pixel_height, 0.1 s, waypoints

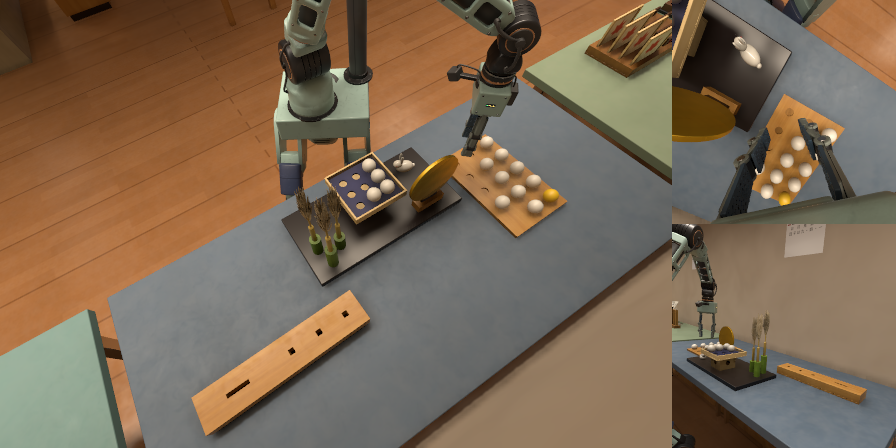R 285 644 571, -2 100 1, 22 0 98, 52. Base. Camera 772, -7 88 47, 100 8 0

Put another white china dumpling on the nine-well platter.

R483144108500501498500 B500500500
